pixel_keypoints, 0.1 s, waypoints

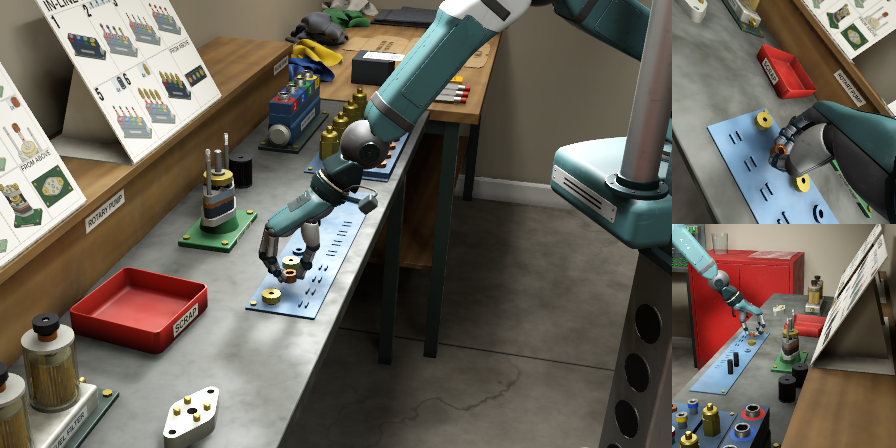R -72 77 1341, -3 91 42, -99 4 -16, 14, tips 16 33 124, 22 62 125, 4 62 125. Base. Camera 1472, 3 -91 -42

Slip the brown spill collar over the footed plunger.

R459417485465521485452523487t501513496i499491497m501495498 B500500500
